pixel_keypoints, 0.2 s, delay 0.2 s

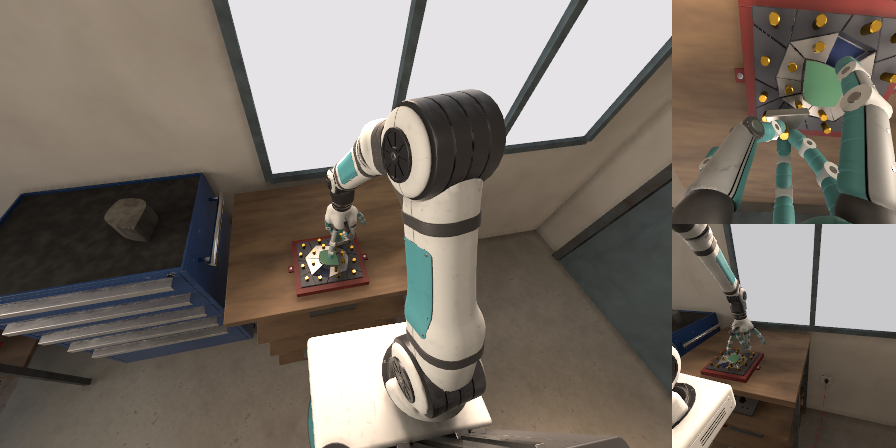R 18 34 864, 1 61 79, -77 -50 39, 6, tips 0 -11 146, 90 -29 145, 7 9 147, -7 9 147, -90 -29 145. Base. Camera 804, 0 -62 -79

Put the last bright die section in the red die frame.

R488516427490550435488545434t500515491i500500500m491488491r508489492l500500500 B500500500
